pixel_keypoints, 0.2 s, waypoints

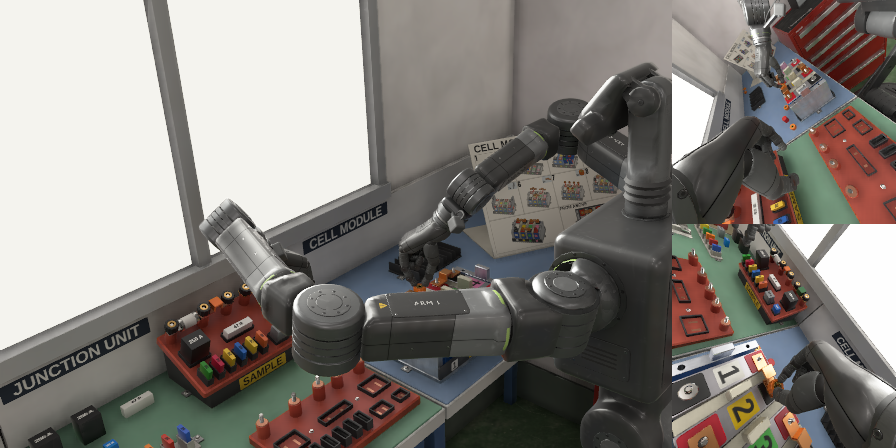R 172 117 1483, 8 91 41, -97 -3 24, 1, tips 15 35 124, 16 57 125, 6 44 75, -10 41 66, -22 39 59. L -77 149 1304, 8 91 41, -71 34 -61, 24, tips 15 -19 124, 15 -74 126, 6 -43 74, -10 -40 66, -22 -39 59. Base. Camera 1724, -8 -91 -41

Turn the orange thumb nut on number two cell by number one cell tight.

R580508503586589498576584507t501501500i499506502m500500499r500500500l500500500 L450532500447629499467612501t500501500i500500500m500500500r500500500l500500500 B500500500
